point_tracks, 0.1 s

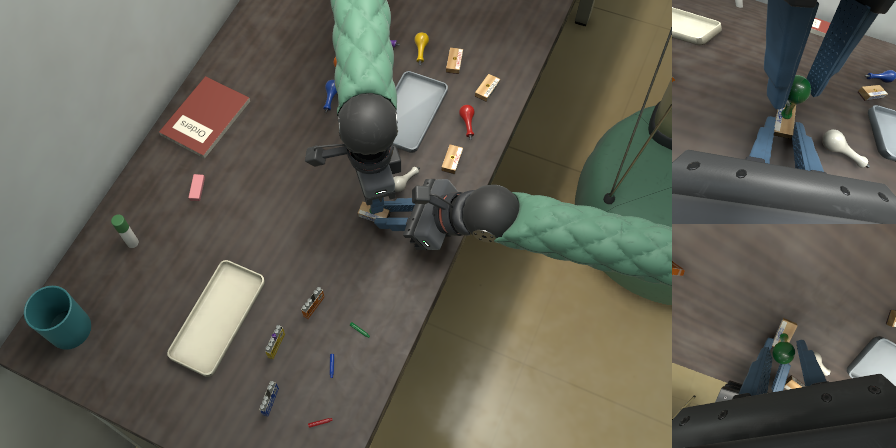R 62 -47 1343, 8 46 88, -25 -85 47, 34. L 86 -16 1383, -73 0 68, 37 -83 41, 24. Camera 2022, -8 -46 -88
0: (369.4, 156.0, 1.237)
1: (376.7, 208.4, 1.330)
2: (367.9, 181.4, 1.355)
10: (443.4, 213.2, 1.301)
11: (390.0, 203.3, 1.392)
12: (381.0, 224.6, 1.374)

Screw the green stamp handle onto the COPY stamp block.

0: (369.3, 155.8, 1.236)
1: (383.3, 204.6, 1.332)
2: (361.3, 184.3, 1.353)
10: (443.5, 213.2, 1.301)
11: (387.7, 208.8, 1.387)
12: (383.4, 219.0, 1.378)
